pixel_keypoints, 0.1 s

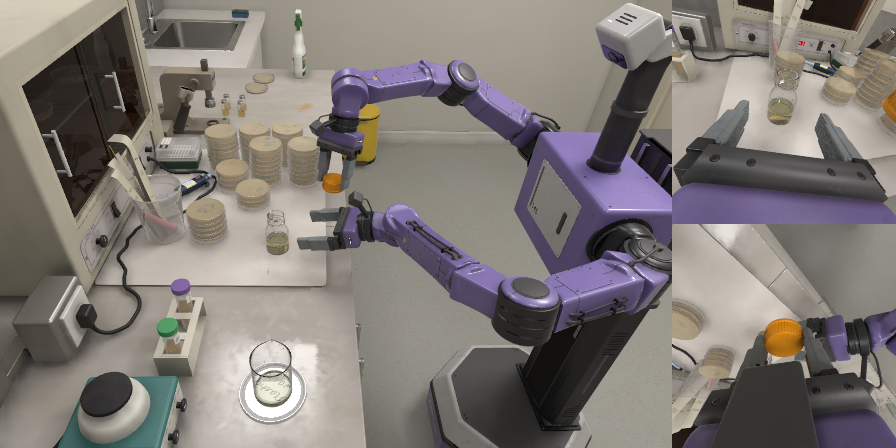R -5 -105 1092, -17 89 42, 85 35 -39, 51. L -60 12 1068, -95 4 32, 23 -60 77, 94. Camera 1655, 3 -79 -62

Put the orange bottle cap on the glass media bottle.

R506360499487427497510439501 L523503500479485500466529500
